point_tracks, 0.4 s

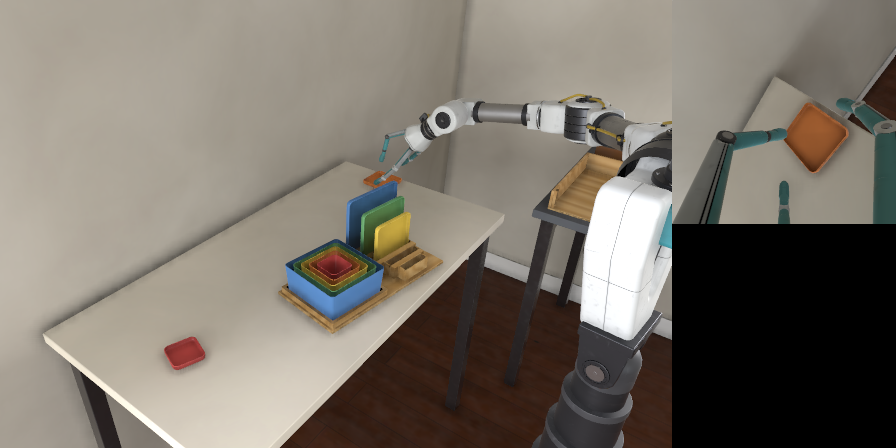R 147 -200 1772, -57 33 75, 55 83 6, 105, tips 0 -2 198, 75 44 200, -76 44 200. Base. Camera 844, 1 -85 -53
0: (407.2, 142.9, 1.682)
1: (370.8, 142.8, 1.769)
2: (392.4, 176.0, 1.776)
3: (0.000, -0.002, 0.198)
4: (0.075, 0.044, 0.200)
5: (-0.076, 0.044, 0.200)
base: (0.000, 0.000, 0.000)

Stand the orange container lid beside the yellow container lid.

0: (407.2, 148.3, 1.696)
1: (371.9, 147.4, 1.785)
2: (392.0, 181.2, 1.788)
3: (0.000, -0.001, 0.197)
4: (0.075, 0.044, 0.199)
